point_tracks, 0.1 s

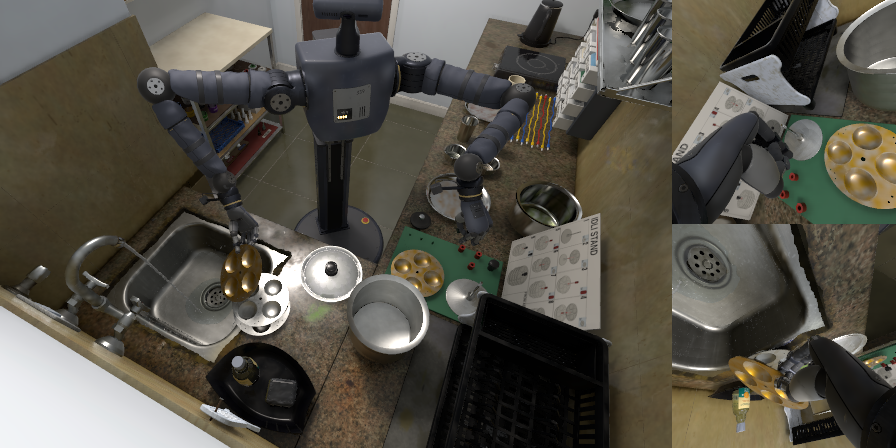R -306 83 1061, 6 90 -43, 46 36 81, 0, tips 15 42 124, 22 53 125, 5 53 125, -13 51 121, -28 49 109. L 372 47 987, -1 59 81, -35 -76 55, 0, tips 21 -44 80, 18 -47 124, 6 -44 75, -10 -40 66, -22 -39 60. Base. Camera 1028, 1 -59 -81
0: (240.7, 215.6, 1.113)
1: (236.2, 248.4, 1.053)
2: (240.5, 250.2, 1.069)
3: (0.015, 0.042, 0.124)
4: (0.022, 0.053, 0.125)
5: (0.005, 0.053, 0.125)
6: (-0.013, 0.051, 0.121)
7: (-0.028, 0.049, 0.109)
10: (475.3, 214.3, 0.889)
11: (459.4, 236.4, 0.992)
12: (463.1, 241.7, 0.981)
13: (0.021, -0.044, 0.080)
14: (0.018, -0.047, 0.124)
15: (0.006, -0.044, 0.075)
16: (-0.010, -0.040, 0.066)
17: (-0.022, -0.039, 0.060)
base: (0.000, 0.000, 0.000)

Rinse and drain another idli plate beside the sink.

0: (231.9, 214.6, 1.106)
1: (225.2, 249.3, 1.061)
2: (230.1, 250.6, 1.077)
3: (0.018, 0.084, 0.097)
4: (0.019, 0.028, 0.112)
5: (0.005, 0.046, 0.122)
6: (-0.012, 0.047, 0.120)
10: (475.4, 214.3, 0.890)
11: (459.4, 236.4, 0.992)
12: (463.2, 241.7, 0.981)
14: (0.017, -0.048, 0.124)
15: (0.006, -0.044, 0.074)
